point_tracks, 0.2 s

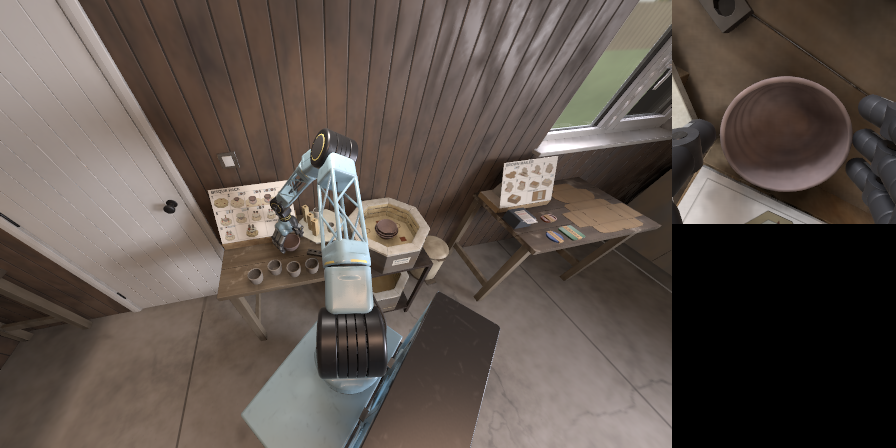R -254 91 1249, 0 69 72, -74 49 -46, 116, tips 0 -70 177, 30 68 178, 0 69 178, -30 69 178. Base. Head -52 46. Camera 1031, 0 -69 -72
0: (286.0, 224.6, 1.162)
1: (299.4, 233.1, 1.281)
2: (279.1, 245.9, 1.218)
3: (0.000, -0.070, 0.177)
4: (0.030, 0.068, 0.178)
5: (0.000, 0.069, 0.178)
6: (-0.030, 0.069, 0.178)
base: (0.000, 0.000, 0.000)
head: (-0.913, 0.803)

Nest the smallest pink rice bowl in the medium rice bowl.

0: (286.0, 224.6, 1.162)
1: (299.7, 232.8, 1.282)
2: (278.7, 246.2, 1.216)
3: (0.000, -0.073, 0.177)
4: (0.030, 0.071, 0.178)
5: (0.000, 0.071, 0.178)
6: (-0.030, 0.071, 0.178)
